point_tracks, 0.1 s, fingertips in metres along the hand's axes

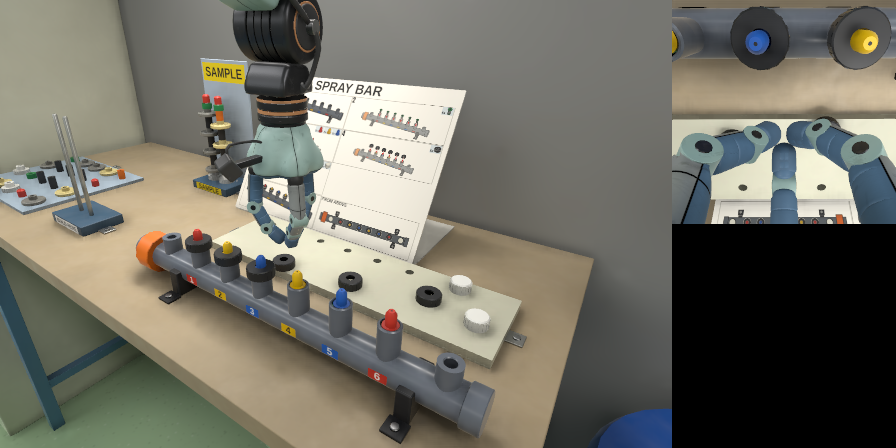R -65 13 549, -1 90 43, -41 -40 82, 6, tips 0 -11 147, 10 5 147, -9 5 147. Base. Camera 353, 1 -90 -43
0: (283.3, 145.0, 0.497)
1: (290.4, 236.5, 0.539)
2: (284.3, 228.5, 0.560)
3 thumb: (0.000, -0.011, 0.147)
4 index: (0.010, 0.005, 0.147)
5 middle: (-0.009, 0.005, 0.147)
base: (0.000, 0.000, 0.000)

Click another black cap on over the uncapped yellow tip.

0: (283.3, 145.5, 0.498)
1: (289.6, 236.0, 0.541)
2: (284.9, 229.9, 0.558)
3 thumb: (0.000, -0.009, 0.147)
4 index: (0.008, 0.004, 0.147)
5 middle: (-0.005, 0.003, 0.147)
